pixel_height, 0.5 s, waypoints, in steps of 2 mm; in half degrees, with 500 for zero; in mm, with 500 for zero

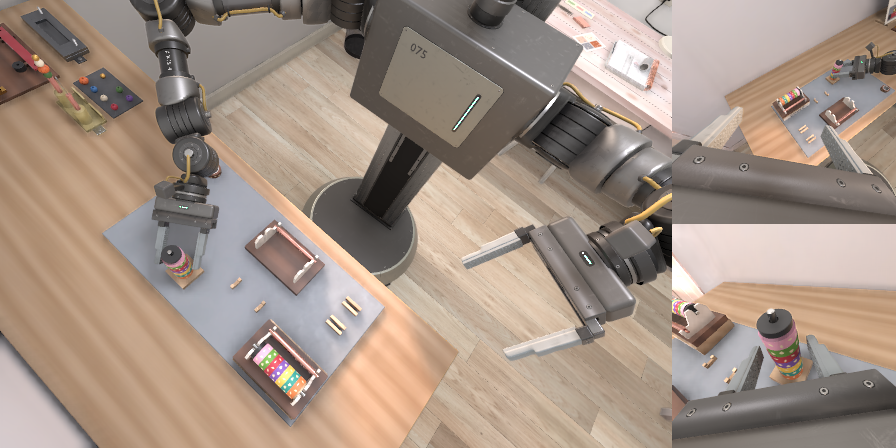R -196 688 214, -10 42 -90, -99 0 11, 61. L 260 373 85, -72 64 -26, -11 27 96, 110. Camera 1566, 16 89 42, 98 -18 0

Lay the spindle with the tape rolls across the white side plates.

R178259439500500500473 L492301597
